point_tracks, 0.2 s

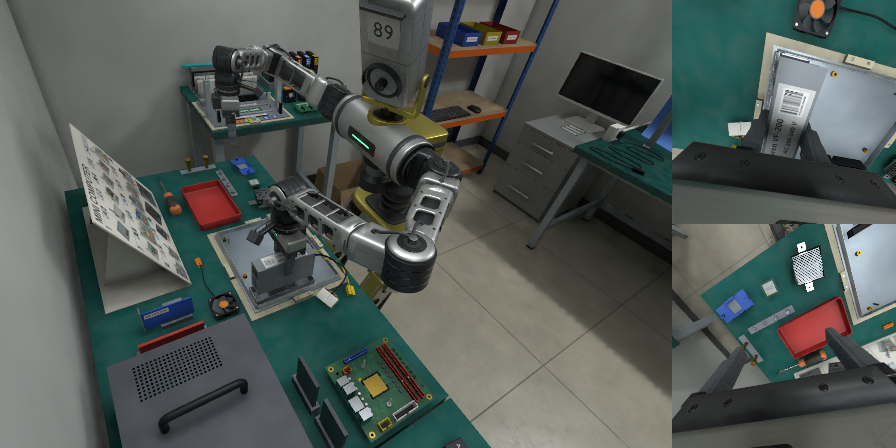R -314 -275 1122, -13 75 64, 29 65 -70, 110. L -126 95 909, -13 75 64, -53 -60 60, 40. Base. Camera 777, 13 -75 -64
0: (227.4, 91.5, 1.045)
1: (227.7, 120.9, 1.168)
2: (231.8, 141.8, 1.077)
10: (285.0, 225.1, 0.832)
11: (277.2, 254.3, 0.927)
12: (288.4, 270.9, 0.891)
base: (0.000, 0.000, 0.000)

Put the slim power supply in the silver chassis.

0: (227.6, 91.4, 1.045)
1: (227.8, 120.8, 1.168)
2: (231.9, 141.7, 1.077)
10: (285.1, 224.2, 0.830)
11: (280.9, 258.9, 0.913)
12: (284.6, 264.4, 0.902)
